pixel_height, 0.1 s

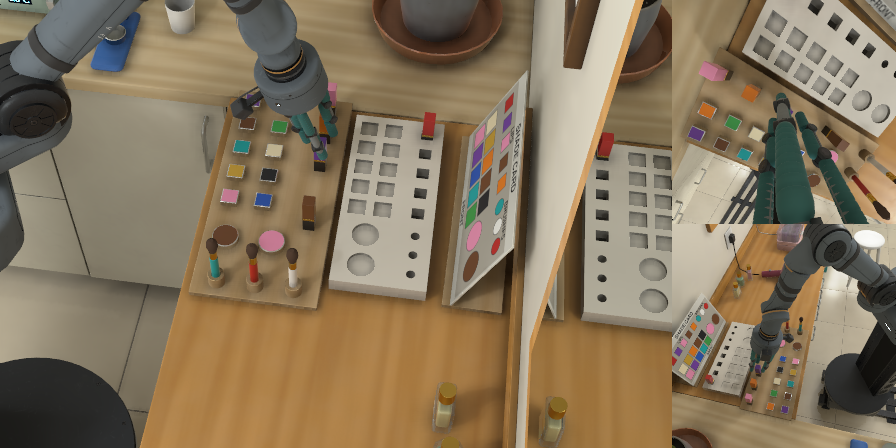R -11 1393 1151, 25 96 10, 90 -19 -40, 35. Base. Camera 1477, 1 82 58, 100 -1 0

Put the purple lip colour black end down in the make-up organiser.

R318138084500500500482 B500500500
